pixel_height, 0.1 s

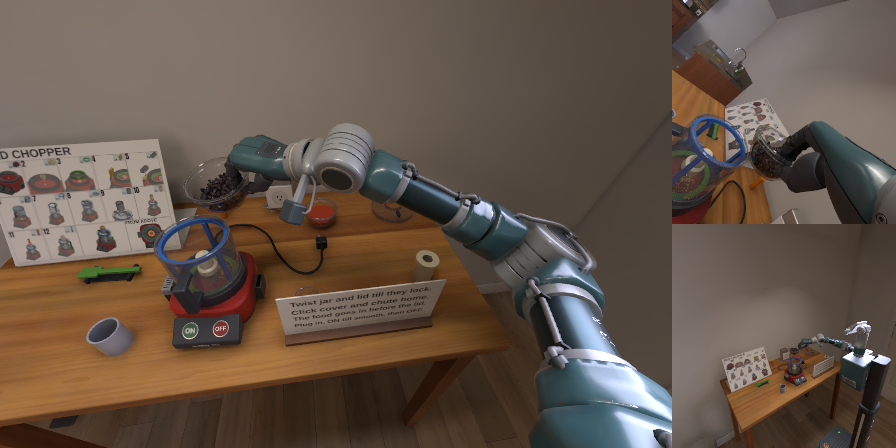R -170 272 404, -48 80 37, -80 -57 20, 0, tips 15 42 123, 24 54 125, 6 55 125, -10 43 56, -22 42 50. Base. Camera 557, 0 67 74, 100 0 0

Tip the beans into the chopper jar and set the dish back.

R241186287518500491501t508544469i494474486m498474482r500500500l500500500 B500500500
